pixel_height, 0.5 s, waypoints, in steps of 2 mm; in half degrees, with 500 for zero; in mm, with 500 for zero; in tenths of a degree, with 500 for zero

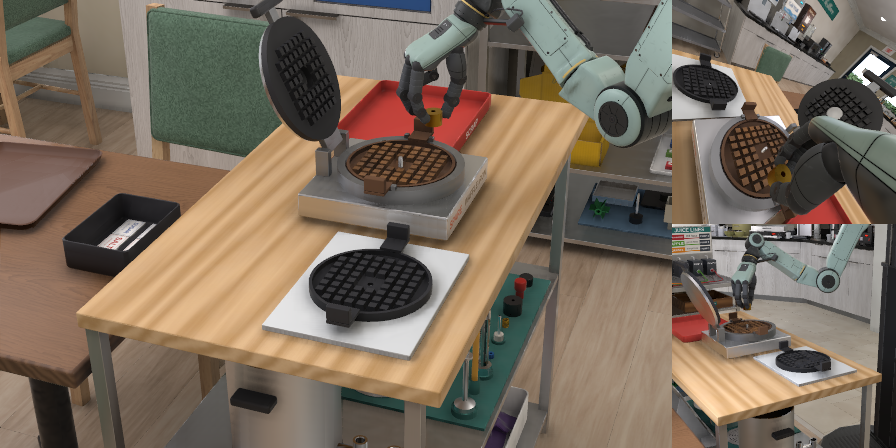R 153 774 1825, 0 100 -1, -97 0 -24, 22, tips 20 36 148, 31 77 150, 8 77 150, -14 51 68. Base. Camera 1785, -1 48 88, 100 3 0

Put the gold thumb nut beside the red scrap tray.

R473095505501569499485t502521493i498489497m500489496r500499500 B500500500
